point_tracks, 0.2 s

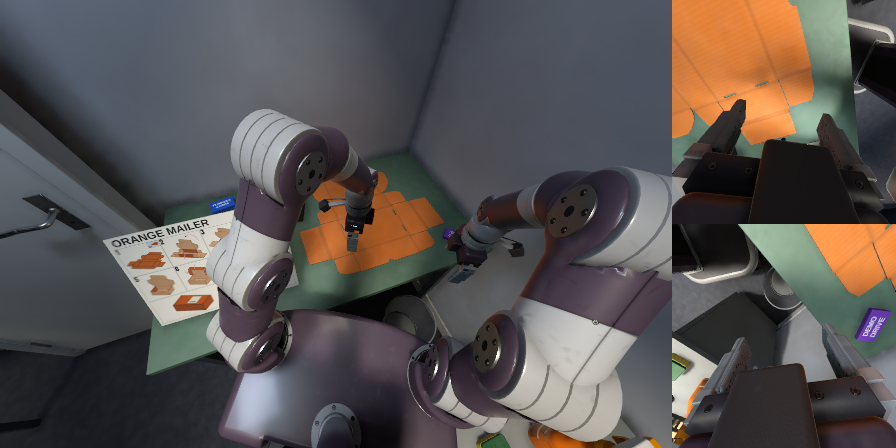R 333 109 637, 0 59 81, 20 -79 57, 94. L 57 29 689, 0 58 81, -20 80 -57, 94. Base. Head 12 54. Camera 1514, 0 -58 -81
0: (473.1, 239.3, 0.539)
1: (454.0, 280.4, 0.604)
2: (450.2, 244.5, 0.669)
10: (356.4, 207.7, 0.591)
11: (350.5, 248.6, 0.657)
12: (356.2, 218.0, 0.721)
base: (0.000, 0.000, 0.000)
head: (0.202, 0.949)

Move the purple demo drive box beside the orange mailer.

0: (474.6, 234.0, 0.553)
1: (454.6, 270.8, 0.625)
2: (452.8, 243.4, 0.676)
10: (352.7, 205.9, 0.597)
11: (348.7, 246.7, 0.662)
12: (351.8, 216.2, 0.728)
